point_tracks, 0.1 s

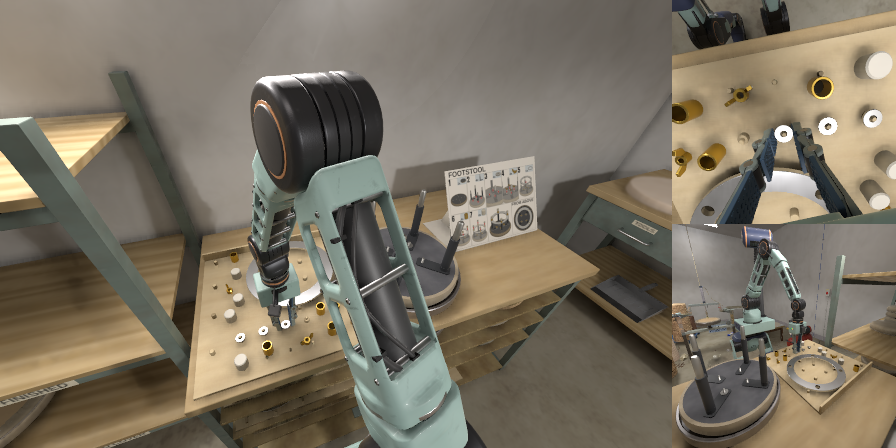R -140 263 708, 0 79 62, -92 24 -31, 24. Base. Camera 680, 0 -79 -61
0: (278.0, 292.1, 0.634)
1: (291.8, 316.6, 0.715)
2: (275.8, 322.5, 0.701)
base: (0.000, 0.000, 0.000)

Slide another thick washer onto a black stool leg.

0: (278.5, 289.5, 0.630)
1: (287.9, 316.0, 0.707)
2: (280.6, 318.6, 0.701)
